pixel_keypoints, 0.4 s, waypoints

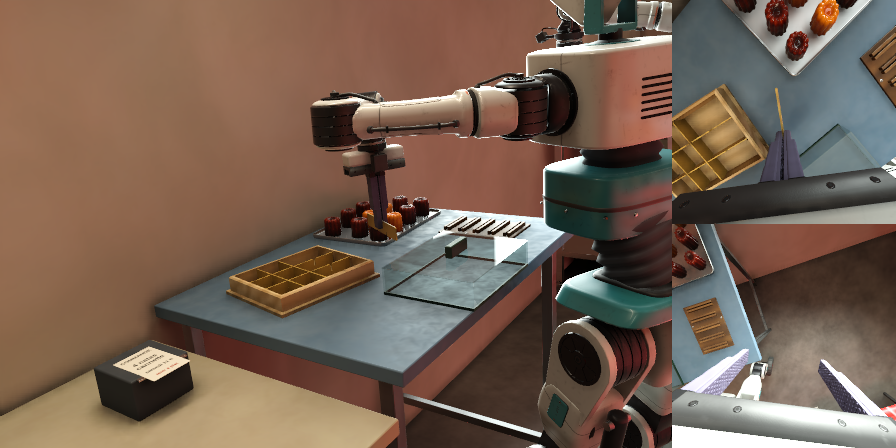R 611 -293 1693, 10 96 28, 89 -21 41, 128. L 101 -4 1452, 13 96 24, 94 -20 26, 1. Base. Camera 508, -10 -96 -28

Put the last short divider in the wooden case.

R730262500709338500751327500 L476443471487522471481524469 B500500500
